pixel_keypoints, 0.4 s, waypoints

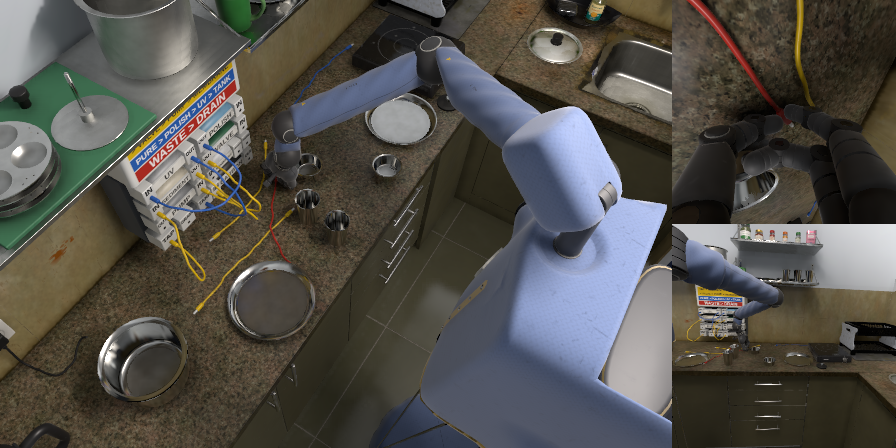R -190 -157 1885, -20 15 97, -73 -68 -5, 0, tips 0 -12 169, 15 9 175, -15 -25 119. Base. Camera 1502, 0 -55 -83

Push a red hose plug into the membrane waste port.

R445415501443431501439425501t500516491i500480490m500500500 B500500500
